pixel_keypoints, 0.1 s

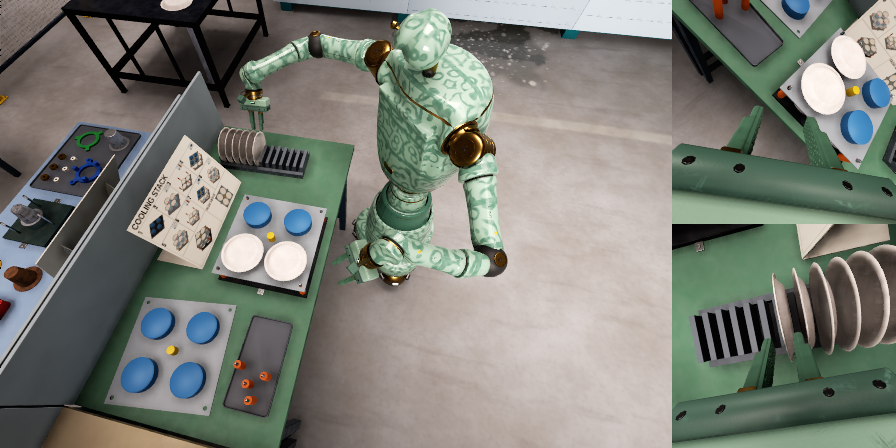R -333 -411 1344, -5 81 59, -98 -14 11, 24. L 10 142 935, -63 41 66, -32 -91 26, 50. Base. Camera 1127, -2 -49 -87

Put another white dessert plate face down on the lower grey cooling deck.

R419316506426359506416358506 L530550500 B500500500
